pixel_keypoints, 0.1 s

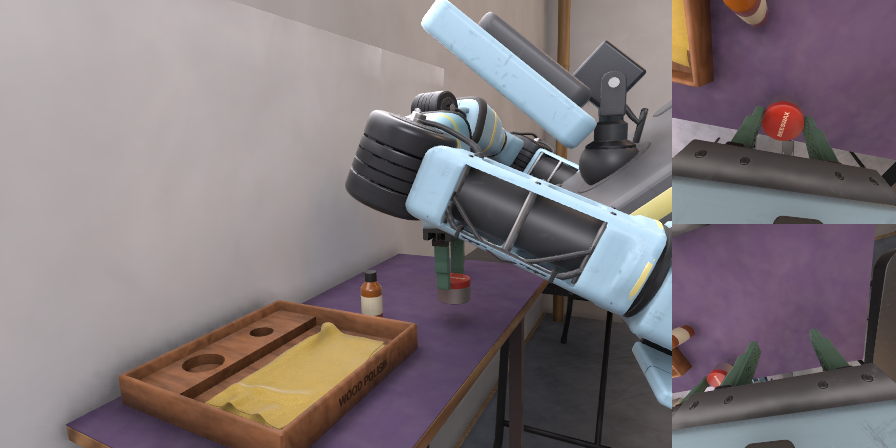R 209 -24 1047, 6 98 18, 55 -18 81, 70. L 193 89 849, 7 98 17, 55 -18 82, 55. Base. Camera 327, -6 -98 -18

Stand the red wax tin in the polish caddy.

L605429483614531479599543488 B500500500
